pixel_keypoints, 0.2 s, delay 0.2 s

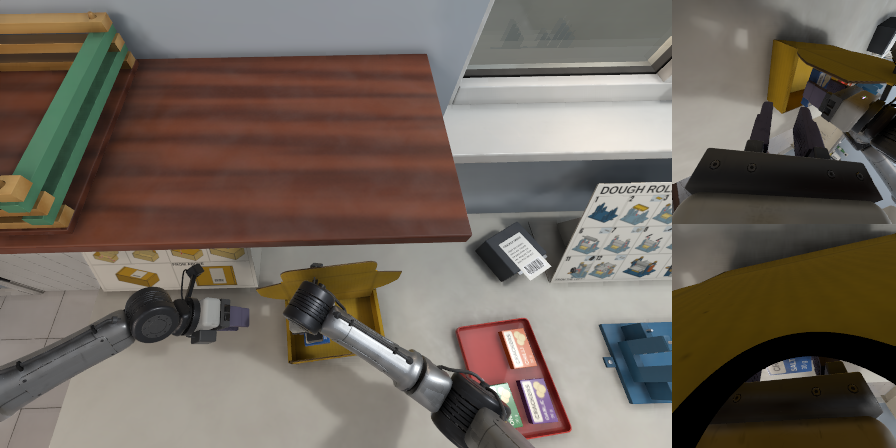R -47 229 721, 1 45 89, 99 -12 5, 57. L -210 204 668, 64 28 72, 76 -38 -53, 28. Base. Head 0 63. Camera 846, 0 -45 -89

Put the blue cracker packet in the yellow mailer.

R476635530464653526493646525 L347635500409637500395644500 B500500500
